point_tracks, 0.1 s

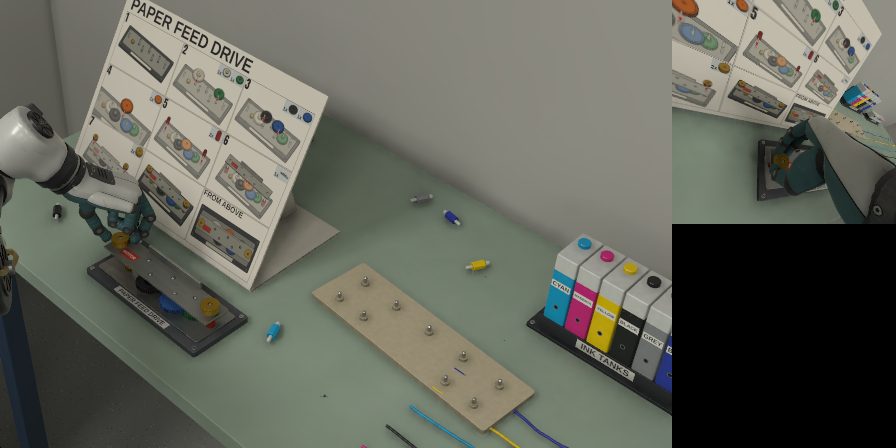R -312 14 1523, -2 77 64, 94 -20 27, 19, tips 20 31 123, 24 61 125, 5 68 126, -11 43 56, -22 42 51. Base. Camera 1042, 5 -77 -63
0: (107.2, 165.5, 1.446)
1: (103.7, 235.5, 1.517)
2: (130.6, 230.0, 1.528)
3: (0.020, 0.031, 0.123)
4: (0.024, 0.061, 0.125)
5: (0.005, 0.068, 0.126)
6: (-0.011, 0.043, 0.056)
7: (-0.022, 0.042, 0.051)
base: (0.000, 0.000, 0.000)

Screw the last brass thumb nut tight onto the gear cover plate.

0: (107.9, 166.8, 1.446)
1: (100.3, 237.9, 1.515)
2: (134.8, 231.0, 1.528)
3: (0.016, 0.025, 0.124)
4: (0.023, 0.069, 0.125)
5: (0.005, 0.070, 0.126)
6: (-0.011, 0.041, 0.061)
7: (-0.021, 0.040, 0.055)
